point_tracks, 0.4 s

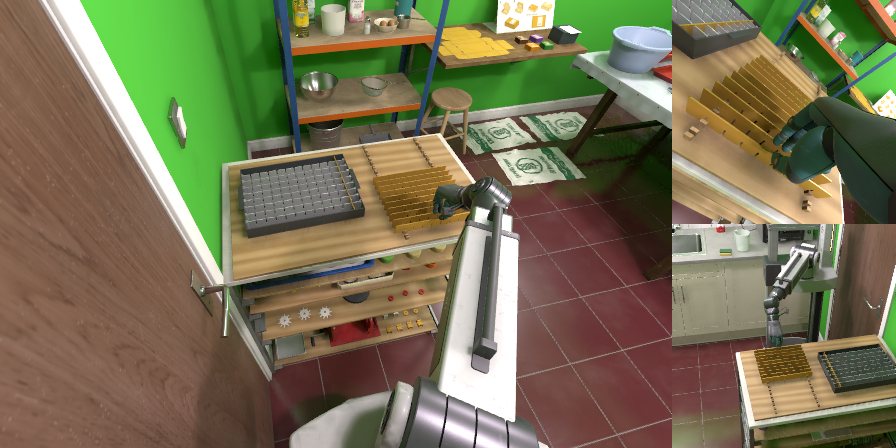R 309 -32 964, -1 59 81, -23 -79 57, 8, tips 15 36 122, 24 59 122, 7 59 123, -8 31 78, -18 32 70. Base. Head -10 50. Camera 1673, 0 -64 -77
0: (451.2, 184.6, 0.867)
1: (441.0, 215.8, 0.957)
2: (437.1, 208.6, 0.972)
3: (0.015, 0.036, 0.122)
4: (0.024, 0.059, 0.122)
5: (0.007, 0.059, 0.123)
6: (-0.008, 0.031, 0.078)
7: (-0.018, 0.032, 0.070)
base: (0.000, 0.000, 0.000)
head: (-0.170, 0.878)

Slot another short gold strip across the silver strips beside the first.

0: (449.2, 190.3, 0.884)
1: (439.3, 220.4, 0.973)
2: (435.5, 213.3, 0.989)
3: (0.015, 0.037, 0.122)
5: (0.007, 0.058, 0.123)
6: (-0.008, 0.031, 0.077)
